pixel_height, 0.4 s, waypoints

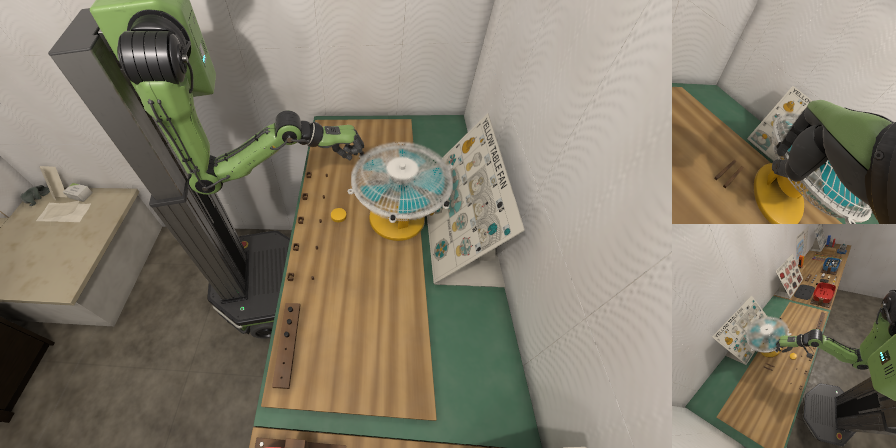R 9 682 784, 40 91 7, 90 -41 15, 3, tips 15 28 124, 18 49 121, 6 43 74, -10 40 66. Base. Camera 887, -5 79 61, 100 7 0

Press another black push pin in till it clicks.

R354152206500500500508t500500500i498517505m500500500r500500500 B500500500
